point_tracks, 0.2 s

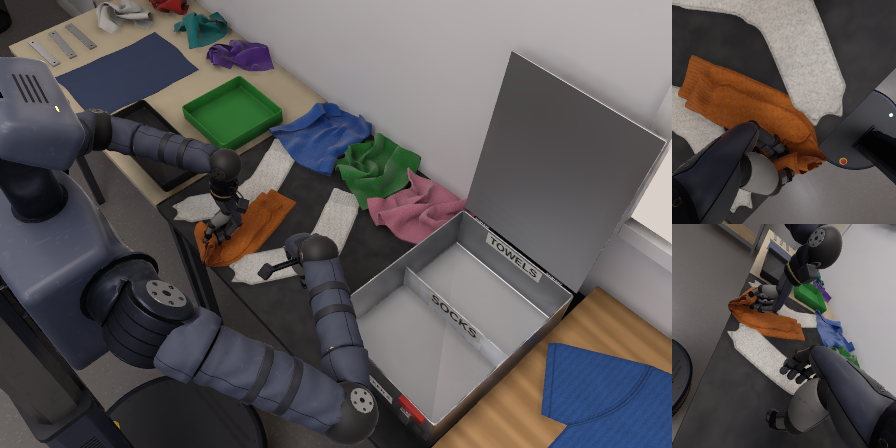R -80 104 1385, 2 61 79, -37 -73 57, 53, tips 15 13 124, 21 81 125, 4 81 125, -12 81 122, -27 82 109. L -305 38 1524, -66 70 29, -57 -21 -79, 4, tips 15 -39 123, 22 -57 125, 5 -59 124, -12 -53 122, -28 -55 109. Base. Camera 2062, -1 -61 -79
0: (294.7, 237.9, 1.290)
1: (304.0, 283.3, 1.364)
2: (293.0, 257.6, 1.406)
3: (0.015, 0.013, 0.124)
4: (0.021, 0.081, 0.125)
5: (0.004, 0.081, 0.125)
6: (-0.012, 0.081, 0.122)
7: (-0.027, 0.082, 0.109)
10: (239.1, 203.7, 1.489)
11: (205.0, 238.0, 1.514)
12: (212.2, 239.9, 1.533)
13: (0.015, -0.039, 0.123)
14: (0.022, -0.057, 0.125)
15: (0.005, -0.059, 0.124)
16: (-0.012, -0.053, 0.122)
17: (-0.028, -0.055, 0.109)
base: (0.000, 0.000, 0.000)

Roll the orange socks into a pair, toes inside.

0: (294.7, 237.9, 1.290)
1: (304.0, 283.2, 1.364)
2: (292.9, 257.6, 1.406)
5: (0.004, 0.080, 0.125)
6: (-0.012, 0.081, 0.121)
10: (238.3, 203.6, 1.487)
11: (204.7, 238.0, 1.514)
12: (210.8, 239.6, 1.529)
13: (0.016, -0.044, 0.121)
14: (0.021, -0.055, 0.124)
15: (0.004, -0.060, 0.124)
16: (-0.012, -0.058, 0.122)
17: (-0.028, -0.059, 0.109)
